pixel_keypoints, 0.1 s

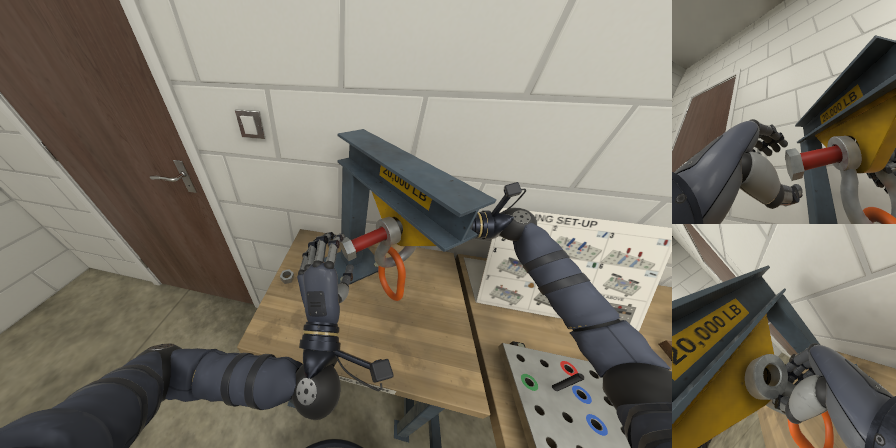R 176 20 525, -87 46 -16, -43 -58 69, 17, tips 14 31 124, 20 63 125, 4 63 125, -13 64 121, -27 64 109. L 15 62 453, 34 -45 83, 33 88 34, 59, tips 15 -10 124, 21 -83 125, 4 -84 125, -13 -84 122, -28 -82 109. Base. Camera 645, 0 -76 -64

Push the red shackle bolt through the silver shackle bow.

R614477498577516507570506487t500536483i500482493m500489496r501497500l500496500 L484598507513562503502517518t500497500i500505500m500505500r500505500l500506500 B500500500
